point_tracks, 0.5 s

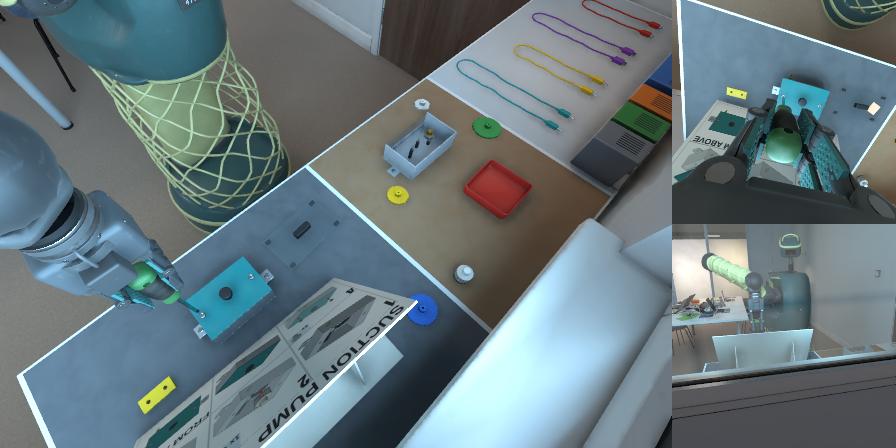R -236 73 425, 1 46 89, 75 -59 30, 31. Camera 645, -1 -46 -89
0: (86.3, 240.9, 0.319)
1: (131.0, 293.3, 0.418)
2: (167.3, 267.6, 0.433)

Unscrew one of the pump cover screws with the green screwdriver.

0: (93.8, 225.1, 0.313)
1: (139.1, 270.3, 0.418)
2: (172.4, 268.0, 0.419)
